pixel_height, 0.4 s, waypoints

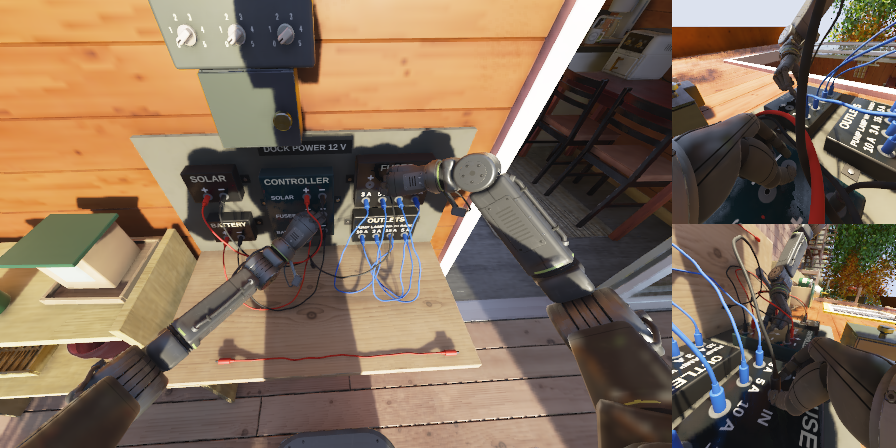R 126 368 482, -21 60 77, -97 0 -26, 8, tips 13 24 104, 14 52 105, 6 38 53, -8 36 47, -18 35 43. L -38 470 471, 47 30 83, -49 87 -4, 4, tips 9 -27 104, 13 -51 106, 5 -37 63, -8 -35 52, -18 -33 47. Base. Camera 654, 0 72 70, 100 0 0

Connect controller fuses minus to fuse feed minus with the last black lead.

R387190281531515506504t500497500i499504500m500499507r500498506l500499505 L321221184500500500502t503502501i500499500m500500499r500500503l500500501 B500500500
